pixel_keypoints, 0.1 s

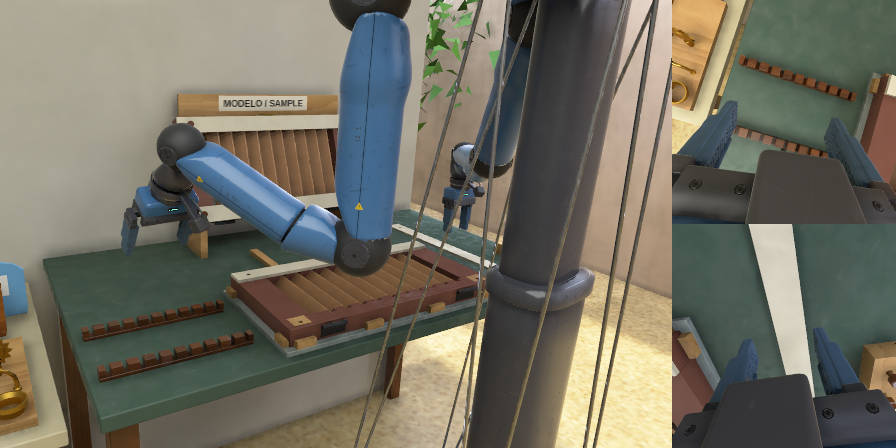R 367 8 1682, -6 96 29, 82 -12 56, 60. L -329 30 1001, -39 68 62, 76 -15 63, 94. Base. Camera 558, 5 -95 -30

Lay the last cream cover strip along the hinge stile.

R623446502611505502629500502 L333454500 B500500500
